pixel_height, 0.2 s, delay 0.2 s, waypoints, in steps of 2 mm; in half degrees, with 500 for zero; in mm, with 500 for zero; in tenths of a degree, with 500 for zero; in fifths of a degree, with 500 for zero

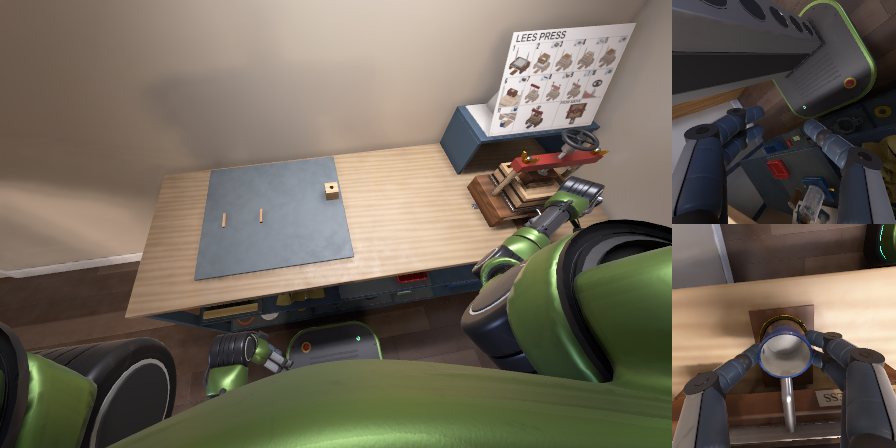R 735 727 398, -1 100 0, -99 -1 -16, 44, tips 0 -31 145, 12 30 146, -12 30 146. L -165 809 -12, 51 82 -25, -65 56 51, 44, tips 0 31 146, 12 -30 147, -12 -30 147. Base. Head -9 60. Camera 1566, 0 87 50, 100 0 0

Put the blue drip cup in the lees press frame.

R538228420500500500507t500496500i500504500m500504500 L281358379500500500499t500499500i500500500m500500500 B500500500
